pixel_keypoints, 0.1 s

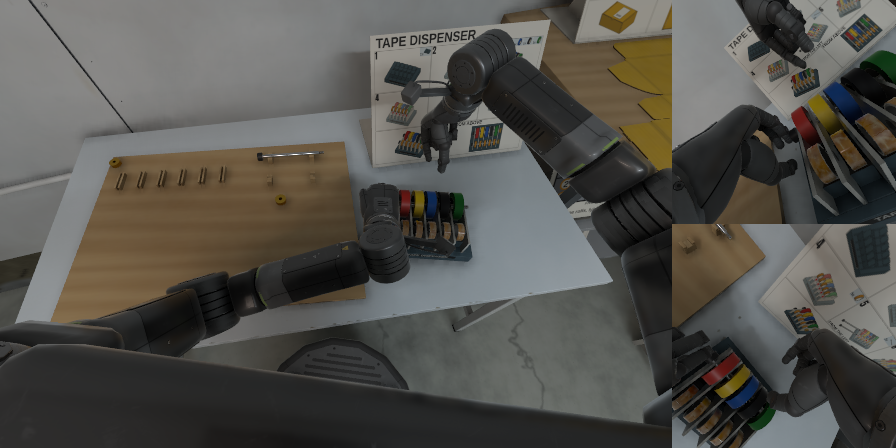R 212 -135 638, 16 81 57, -18 -54 82, 29, tips 15 17 124, 15 78 126, 6 44 74, -10 40 66, -21 39 59. L 105 -32 669, 3 13 99, -7 99 -12, 22, tips 15 -28 125, 24 -66 126, 6 -65 125, -10 -40 66, -21 -39 59. Base. Head 7 58. Camera 621, -1 -50 -87

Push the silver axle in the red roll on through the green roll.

R599318500603412495591398504t500500500i500500500m500500500r500500500l500500500 L554461499546493499547462500t500500500i500500500m500500500r500500500l500500500 B500500500 E499500
